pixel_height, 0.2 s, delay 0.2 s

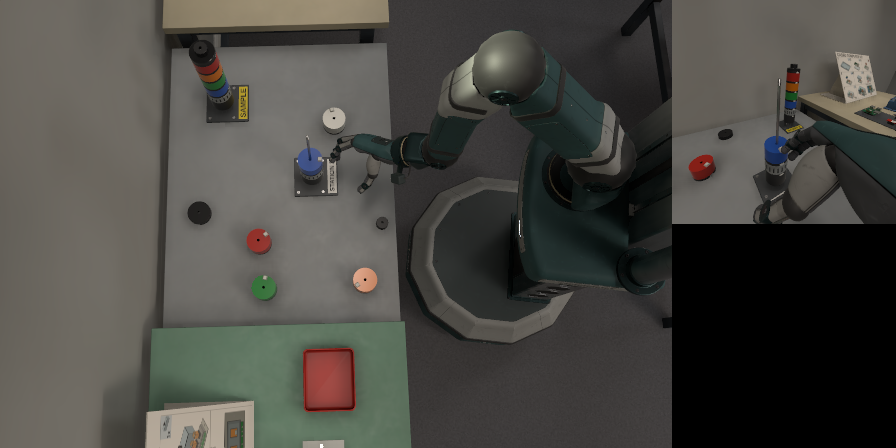R 25 1306 409, -47 80 -38, -64 -1 77, 75, tips 15 2 124, 21 92 125, 4 92 126. Base. Camera 1478, 0 98 22, 100 0 0

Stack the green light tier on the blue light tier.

R322207171503476497501t500500500i500500500m500500500 B500500500
